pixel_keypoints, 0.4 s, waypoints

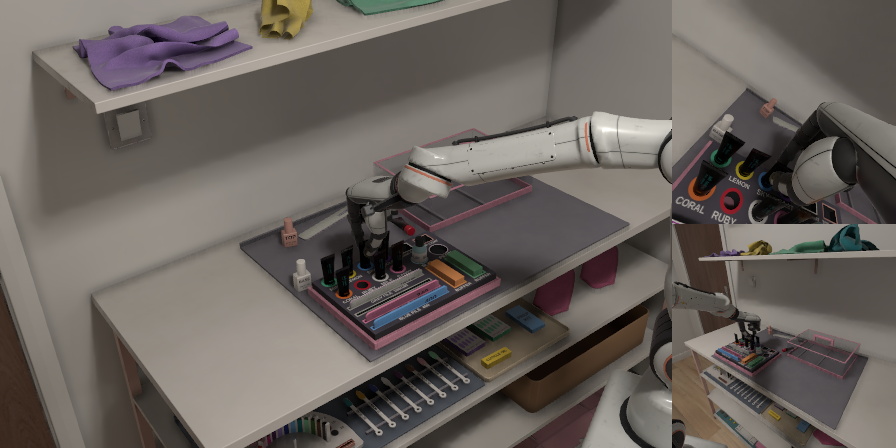R 59 42 1523, -5 77 63, -52 -56 64, 0, tips 21 53 176, 23 81 178, 10 64 89, -15 61 79, -31 59 72. Base. Camera 931, -5 -85 -52

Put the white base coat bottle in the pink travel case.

R533459500532535499525524501t500495500i499505500m499499507r500497511l501498506 B500500500
